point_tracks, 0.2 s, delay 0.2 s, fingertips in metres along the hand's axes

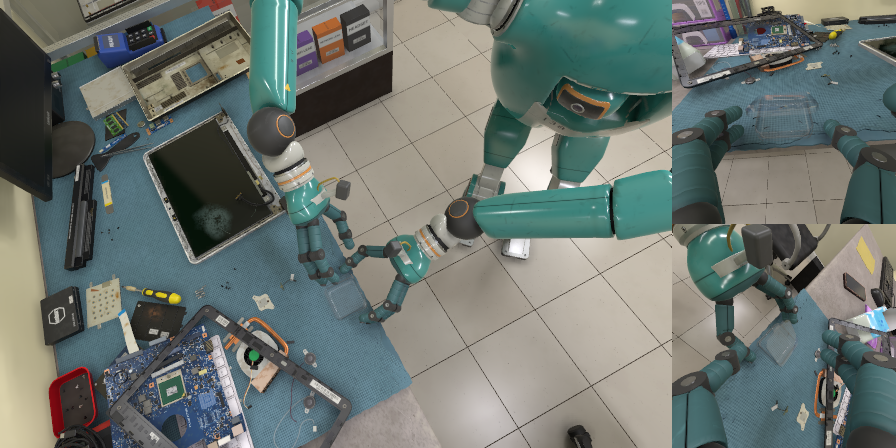R 3 58 650, 43 84 34, -37 51 -78, 83, tips 0 -50 145, 12 49 147, -12 49 147. L 41 125 710, -76 58 30, -37 -76 53, 90, tips 0 54 146, 12 -53 147, -12 -53 147. Camera 719, -12 -40 -91
0: (305.1, 196.7, 0.609)
1: (347.4, 240.7, 0.690)
2: (325.2, 275.7, 0.610)
3 thumb: (0.000, -0.050, 0.145)
4 index: (0.012, 0.049, 0.147)
5 middle: (-0.012, 0.049, 0.147)
10: (409.6, 254.7, 0.673)
11: (345.6, 265.9, 0.739)
12: (369.2, 316.6, 0.681)
13 thumb: (0.000, 0.054, 0.146)
14 index: (0.012, -0.053, 0.147)
15 middle: (-0.012, -0.053, 0.147)

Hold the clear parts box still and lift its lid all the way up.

0: (305.3, 196.7, 0.609)
1: (347.6, 240.6, 0.690)
2: (325.3, 275.7, 0.610)
3 thumb: (0.000, -0.051, 0.146)
4 index: (0.012, 0.050, 0.147)
5 middle: (-0.012, 0.050, 0.147)
10: (409.0, 254.5, 0.675)
11: (346.6, 268.6, 0.737)
12: (367.1, 312.8, 0.686)
13 thumb: (0.000, 0.044, 0.146)
14 index: (0.012, -0.044, 0.147)
15 middle: (-0.012, -0.044, 0.147)
